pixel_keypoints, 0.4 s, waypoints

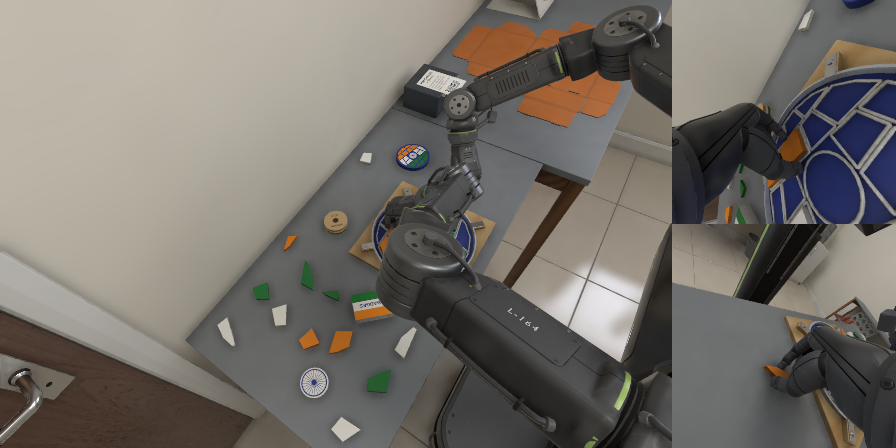R 318 -92 920, 10 55 83, 12 82 -56, 4, tips 12 27 105, 13 51 105, 5 37 62, -8 34 55, -18 33 49. L 141 12 857, -8 74 67, 83 42 -37, 23, tips 12 -15 105, 12 -64 106, 6 -37 62, -8 -34 55, -18 -33 49. Base. Camera 757, -9 -55 -83

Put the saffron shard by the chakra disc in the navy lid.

R636377459625428461626437465t500502500i500499500m500500500r500500499l500500499 L565438457566510462545497464t500503500i500498500m499500501r500500500l500501501 B500500500
